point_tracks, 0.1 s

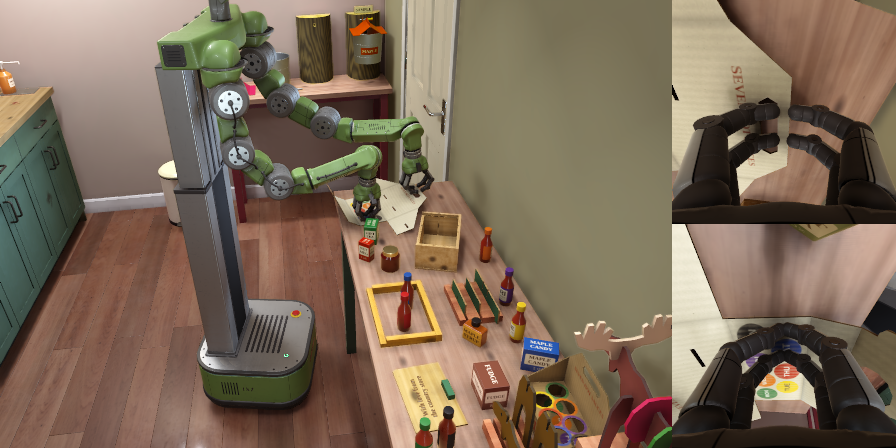R 108 -28 2036, 1 76 65, -96 18 -20, 0, tips 18 -5 146, 18 5 146, -18 5 147, -18 -5 147. L 308 -125 2140, 18 82 54, 95 -29 13, 7, tips 18 11 130, 18 -12 131, -18 -12 131, -18 11 131. Base. Camera 1879, -4 -85 -52
0: (366.0, 188.4, 1.957)
1: (367.8, 214.6, 2.038)
2: (362.4, 215.6, 2.034)
3: (0.018, -0.005, 0.146)
4: (0.018, 0.005, 0.146)
5: (-0.018, 0.005, 0.147)
6: (-0.018, -0.005, 0.147)
10: (413.5, 161.7, 2.075)
11: (420.2, 188.8, 2.141)
12: (413.5, 190.9, 2.138)
13: (0.018, 0.011, 0.130)
14: (0.018, -0.012, 0.131)
15: (-0.018, -0.012, 0.131)
16: (-0.018, 0.011, 0.131)
base: (0.000, 0.000, 0.000)

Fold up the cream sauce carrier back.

0: (365.7, 190.5, 1.960)
1: (367.0, 216.6, 2.041)
2: (361.7, 217.5, 2.037)
3: (0.018, 0.010, 0.137)
4: (0.018, -0.019, 0.132)
5: (-0.018, -0.020, 0.133)
6: (-0.018, 0.020, 0.133)
10: (404.9, 152.8, 2.047)
11: (415.3, 178.8, 2.114)
12: (410.4, 181.0, 2.113)
13: (0.018, 0.007, 0.128)
14: (0.018, -0.002, 0.125)
15: (-0.018, -0.001, 0.125)
16: (-0.018, 0.002, 0.126)
